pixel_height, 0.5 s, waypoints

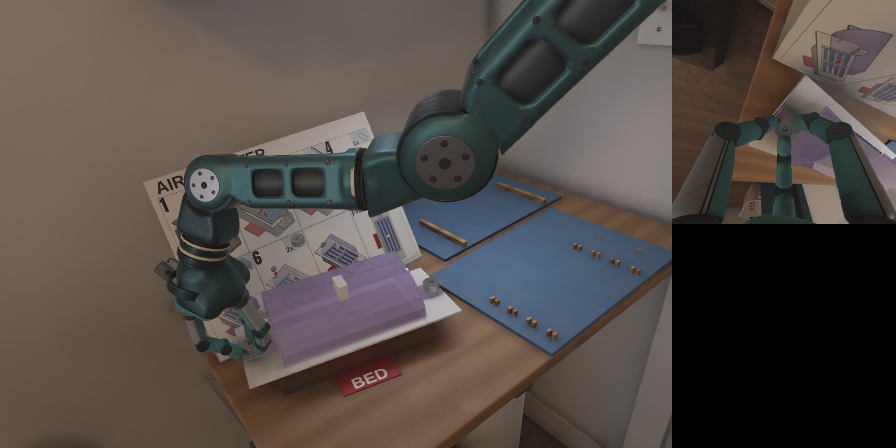R -182 452 493, 18 98 10, 86 -21 46, 21, tips 0 -18 154, 17 10 154, -16 9 154. Base. Camera 525, -6 49 87, 99 12 0

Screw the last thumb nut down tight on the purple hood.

R247341072500500500490t500526482i468481474m532482474 B500500500
